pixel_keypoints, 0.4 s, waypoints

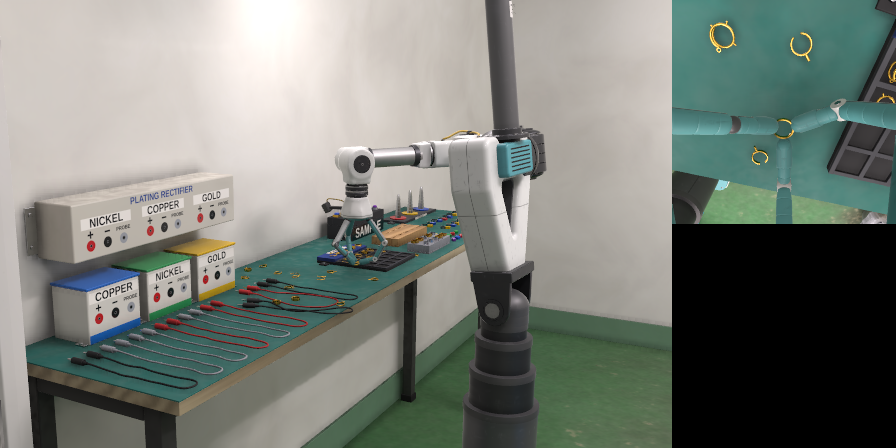R 54 126 2086, 0 98 19, 69 -14 71, 15, tips 0 -13 167, 13 7 168, -12 7 168. Base. Camera 542, 0 -98 -19

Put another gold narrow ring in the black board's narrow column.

R526494556524558559528555553t500502499i497498499m503498499 B500500500
